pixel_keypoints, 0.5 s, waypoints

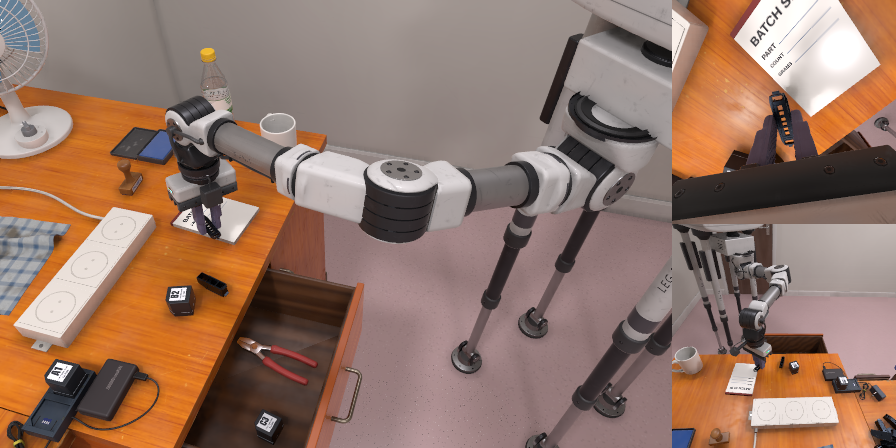R -240 0 941, -6 73 68, 80 -38 47, 19. Camera 1486, -1 -70 -72

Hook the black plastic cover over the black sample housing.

R365470436371553443379542438
